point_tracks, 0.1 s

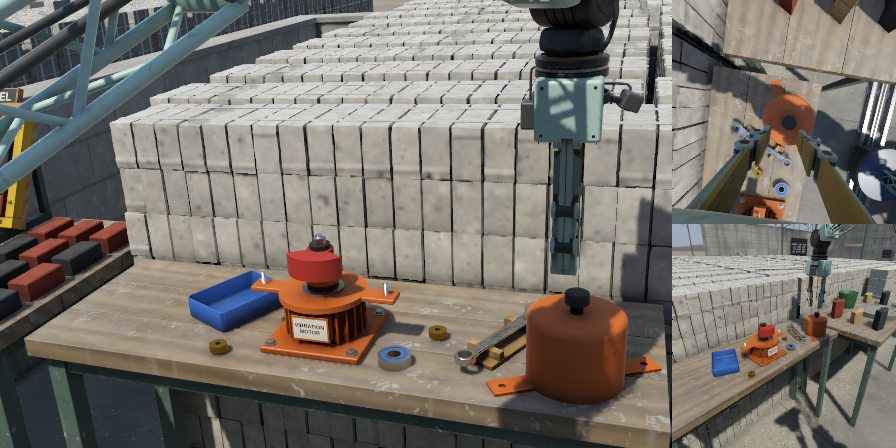R 316 33 1028, 7 94 34, -33 34 -88, 52. Camera 1402, -7 -94 -34
0: (567.2, 163.0, 0.987)
1: (565.9, 237.8, 1.059)
2: (562.7, 257.3, 0.996)

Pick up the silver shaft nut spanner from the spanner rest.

0: (558.1, 162.9, 0.997)
1: (561.7, 237.3, 1.067)
2: (549.0, 255.8, 1.009)
